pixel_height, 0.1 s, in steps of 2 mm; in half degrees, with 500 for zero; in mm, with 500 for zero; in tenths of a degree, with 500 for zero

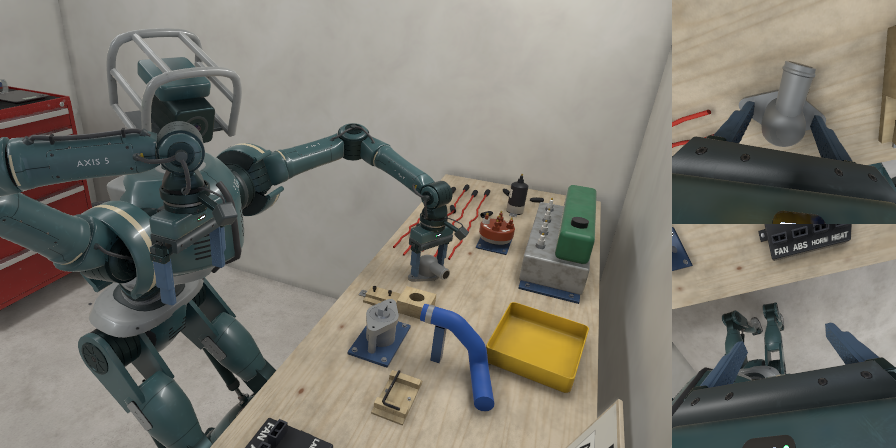R -208 420 669, 0 100 0, -41 0 -91, 110. L 263 678 1153, 0 100 0, -84 1 -55, 80. Base. Camera 1480, 1 43 90, 100 -3 0

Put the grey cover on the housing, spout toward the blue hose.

R194276530 L427267401500500500460 B500500500
